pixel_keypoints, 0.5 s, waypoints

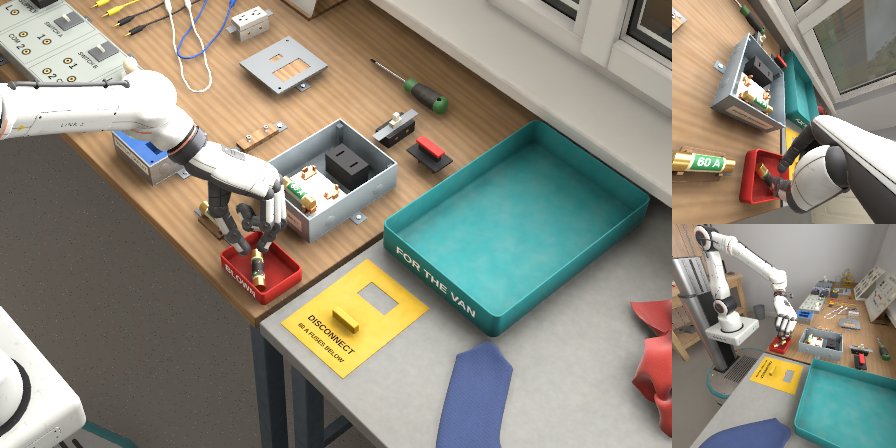R -133 32 1742, 8 91 41, 98 -14 11, 0, tips 22 51 175, 23 82 176, 9 62 104, -14 57 92, -31 56 83. Base. Camera 1394, 0 -66 -75

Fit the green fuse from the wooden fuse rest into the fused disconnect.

R354367532372468533386455538t500494502i498506502m500500502r500500502l501500502 B500500500
